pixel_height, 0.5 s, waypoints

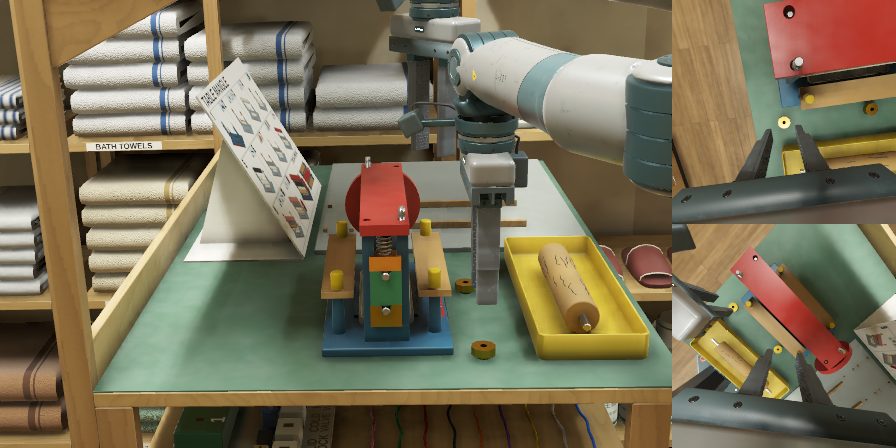R 119 283 1211, -1 100 0, -57 -1 82, 42. L 160 411 1020, 0 100 0, 3 0 100, 42. Base. Camera 504, -1 31 95, 100 4 0

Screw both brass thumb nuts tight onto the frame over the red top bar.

R465215112500572499500 L484284093500500500500 B500500500
